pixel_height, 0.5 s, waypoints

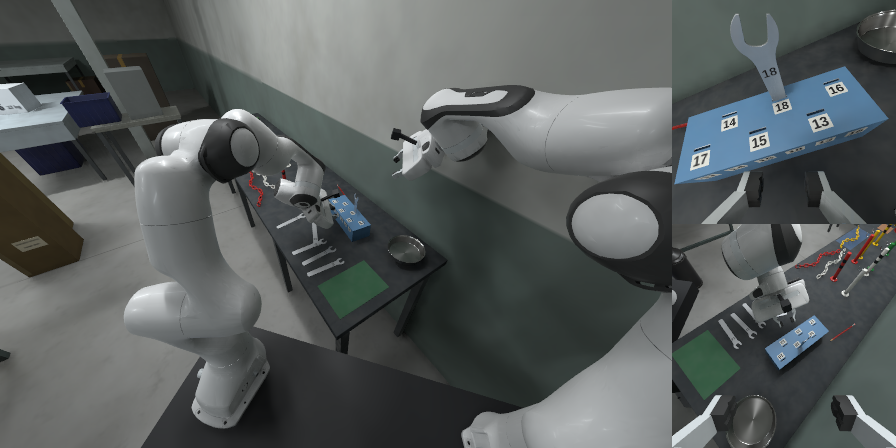R 206 376 697, -66 72 22, 20 -11 97, 80. L -11 644 782, 73 63 26, 19 18 -96, 34. Camera 741, 0 68 74, 100 0 0

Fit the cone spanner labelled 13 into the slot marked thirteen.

R396165365 L322210096521540553500
